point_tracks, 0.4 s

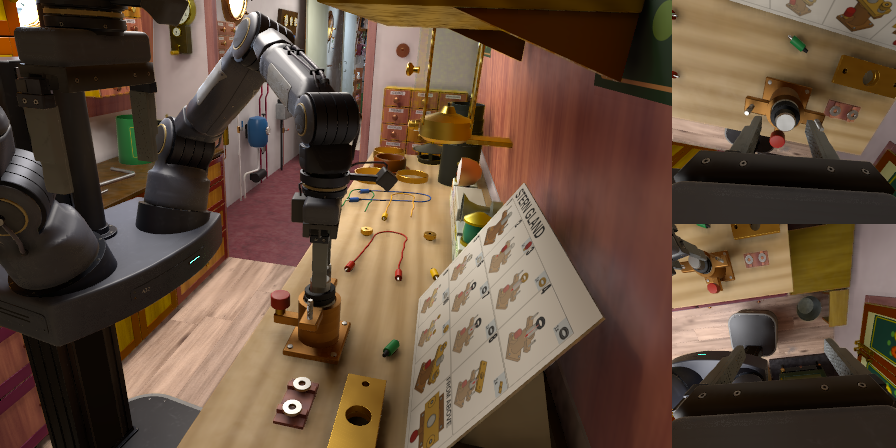R -225 -60 440, -5 92 38, -26 36 -90, 110. L -22 66 678, -5 92 38, -7 38 -92, 60. Base. Camera 453, 4 -92 -38
0: (86.9, 29.5, 0.394)
1: (148.6, 148.0, 0.499)
2: (52.7, 179.8, 0.382)
10: (323.5, 191.6, 0.632)
11: (318.0, 279.7, 0.641)
12: (323.1, 254.9, 0.715)
base: (0.000, 0.000, 0.000)

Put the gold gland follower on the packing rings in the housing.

0: (174.7, 107.9, 0.419)
1: (190.5, 209.8, 0.506)
2: (178.7, 244.2, 0.424)
10: (348.5, 169.3, 0.691)
11: (349.3, 248.3, 0.707)
12: (346.9, 231.9, 0.767)
